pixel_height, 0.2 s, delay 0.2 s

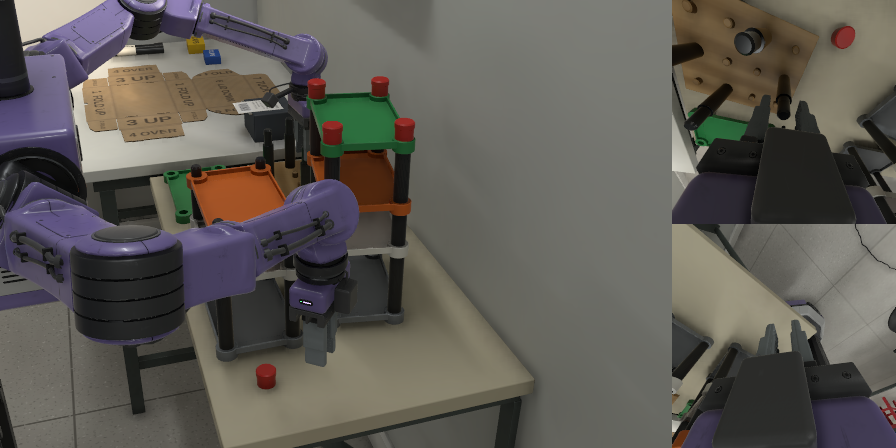R -14 670 855, 0 100 0, -36 0 -93, 22. L -56 692 1571, 0 100 0, 40 0 -92, 38. Base. Camera 821, 1 49 87, 100 -1 0

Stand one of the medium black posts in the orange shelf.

R319348151 L305153121500501499500 B500500500
